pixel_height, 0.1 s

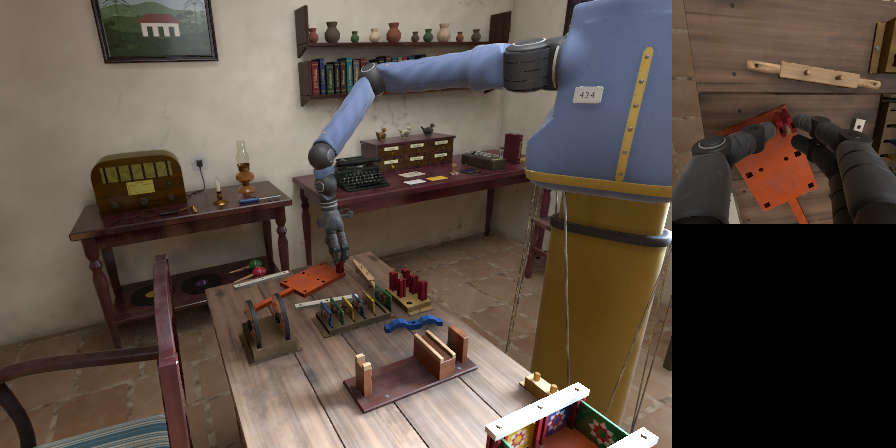R -21 597 1288, 11 99 -10, 35 -13 -93, 21, tips 0 -22 176, 15 21 178, -15 21 178. Base. Camera 676, -1 34 94, 100 4 0

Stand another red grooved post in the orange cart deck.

R336251096500500500501t500500500i500500500m500500500 B500500500
